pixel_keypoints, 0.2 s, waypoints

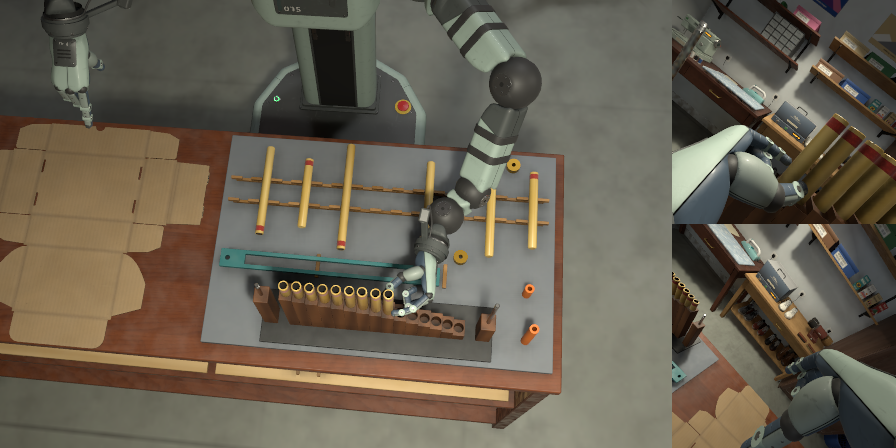R -374 -200 1291, 5 33 94, -10 94 -33, 60, tips 13 -11 103, 13 88 104, 5 37 63, -9 34 56. L 101 143 1520, -87 47 -13, -49 -81 32, 14, tips 12 -22 104, 13 -59 105, 6 -37 54, -8 -35 48. Base. Camera 1664, -5 -33 -94

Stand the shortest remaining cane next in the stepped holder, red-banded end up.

R231245500263270501253343499t500500500i500501500m500500500r500500500 L619556500558591502569617501t500504500i500498500m500501507r500501507 B500500500
